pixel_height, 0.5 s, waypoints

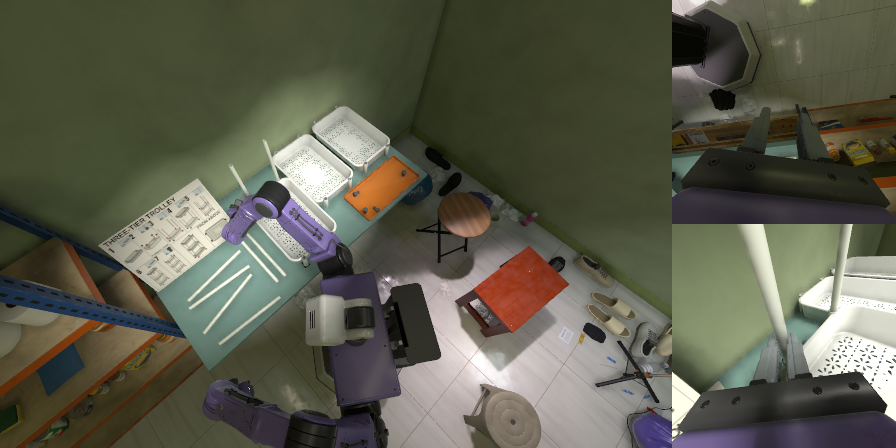R -404 1099 666, 3 31 95, 100 0 -3, 13. L -325 1114 -70, 0 100 0, -91 0 -41, 38. Base. Camera 1259, -2 90 44, 100 2 0

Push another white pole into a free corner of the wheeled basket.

R246196162497500499487 L243392145500500500500 B500500500
